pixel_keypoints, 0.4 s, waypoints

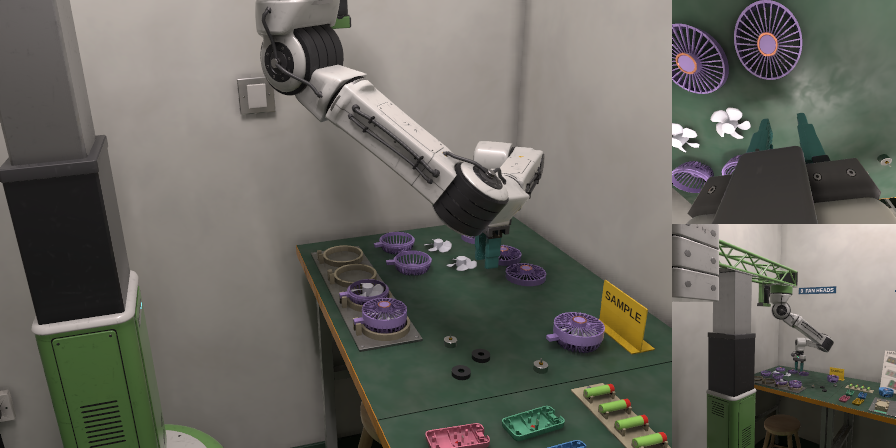R 331 75 1392, 4 93 38, 23 36 -90, 37. Base. Camera 672, -4 -93 -38

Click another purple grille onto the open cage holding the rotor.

R692476521683543520695559521 B500500500
